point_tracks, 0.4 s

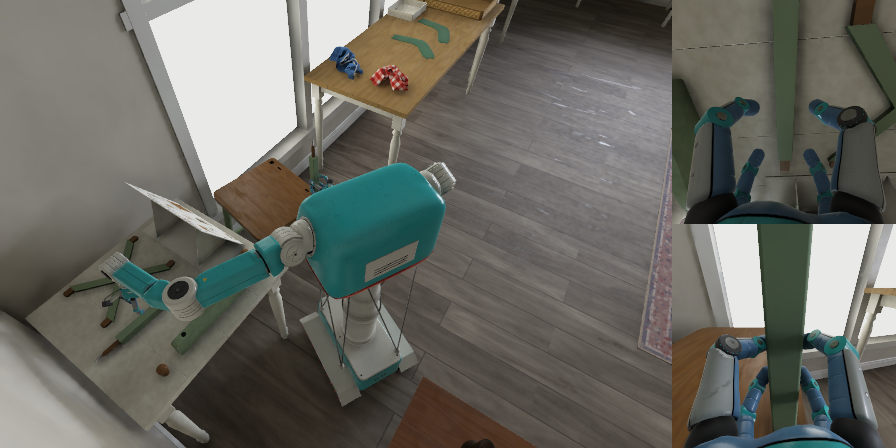R -101 -201 1805, -69 -58 43, 50 5 86, 41, tips 0 -27 122, 28 0 122, 0 28 123, -27 0 122. L -669 263 1306, -1 62 78, -99 10 -9, 73, tips 0 44 124, 43 0 123, 0 -43 123, -43 0 123. Base. Camera 1302, 1 -62 -78
0: (331.0, 194.9, 1.753)
1: (310.4, 180.3, 1.778)
2: (317.4, 182.2, 1.831)
3: (0.000, -0.027, 0.122)
4: (0.028, 0.000, 0.122)
5: (0.000, 0.028, 0.123)
6: (-0.027, 0.000, 0.122)
10: (128.4, 281.3, 1.212)
11: (129.1, 300.2, 1.302)
12: (156.8, 297.0, 1.310)
13: (0.000, 0.044, 0.124)
14: (0.043, 0.000, 0.123)
15: (0.000, -0.043, 0.123)
16: (-0.043, 0.000, 0.123)
base: (0.000, 0.000, 0.000)

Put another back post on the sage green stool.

0: (331.2, 195.8, 1.756)
1: (311.5, 181.5, 1.789)
2: (316.8, 182.9, 1.829)
3: (0.000, -0.002, 0.110)
4: (-0.010, 0.003, 0.097)
5: (0.000, -0.012, 0.097)
6: (0.011, 0.003, 0.096)
10: (131.1, 284.5, 1.229)
11: (131.7, 303.0, 1.318)
12: (159.0, 299.8, 1.327)
13: (0.000, 0.043, 0.124)
